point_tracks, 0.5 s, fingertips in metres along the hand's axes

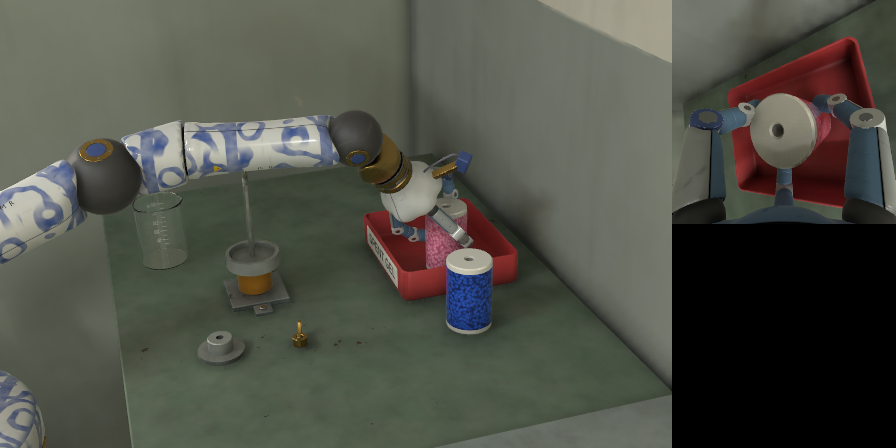R 165 0 1437, 56 45 70, -34 89 -30, 60, tips 0 -33 146, 38 22 146, -32 19 146. Camera 706, -5 -90 -44
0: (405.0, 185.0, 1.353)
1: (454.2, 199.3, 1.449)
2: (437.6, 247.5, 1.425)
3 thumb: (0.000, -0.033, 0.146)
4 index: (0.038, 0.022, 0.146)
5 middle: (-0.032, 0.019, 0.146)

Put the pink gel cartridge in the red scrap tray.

0: (405.4, 184.1, 1.353)
1: (454.9, 197.5, 1.450)
2: (437.6, 247.8, 1.425)
3 thumb: (0.000, -0.035, 0.146)
4 index: (0.040, 0.024, 0.147)
5 middle: (-0.033, 0.020, 0.146)
